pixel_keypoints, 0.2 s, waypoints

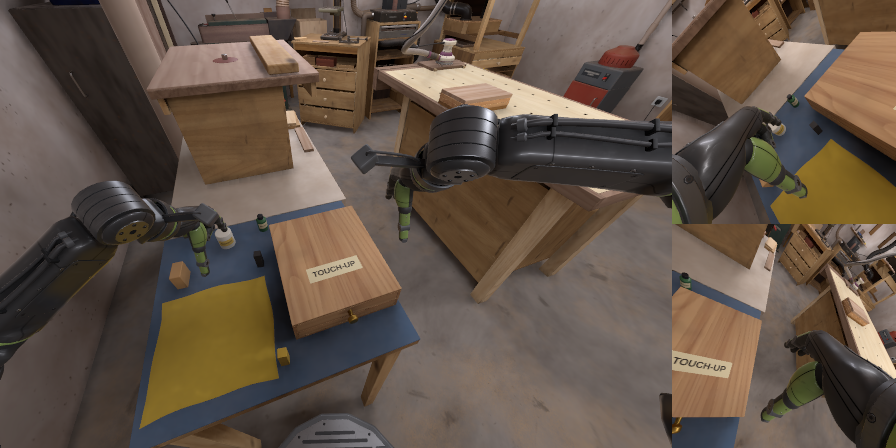R 119 -21 482, 0 71 71, -2 -71 71, 96, tips 15 -12 123, 21 106 124, 4 106 125, -13 107 122, -28 104 102. L -259 50 531, 5 71 70, 0 70 -71, 72, tips 15 12 123, 15 -105 124, 6 -43 75, -10 -40 66, -22 -39 60. Base. Camera 575, 0 -70 -71

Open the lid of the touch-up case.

R573400499566515500554455500 L373470486389564480403511492t500500500i500500501m500499500r500500501l500500500 B500500500
